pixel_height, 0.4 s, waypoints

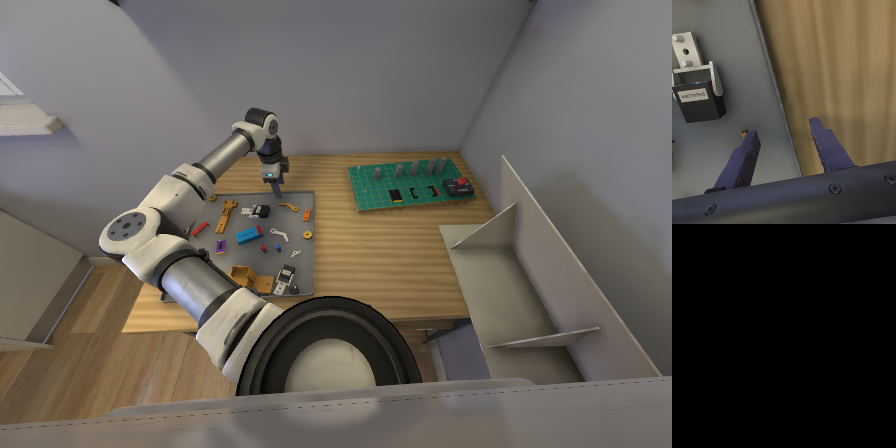R -188 534 531, -1 100 0, -2 0 100, 56. Base. Head -3 54. Camera 573, 0 81 58, 100 0 0

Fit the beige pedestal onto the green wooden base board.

R267197079500551500500 B500500500
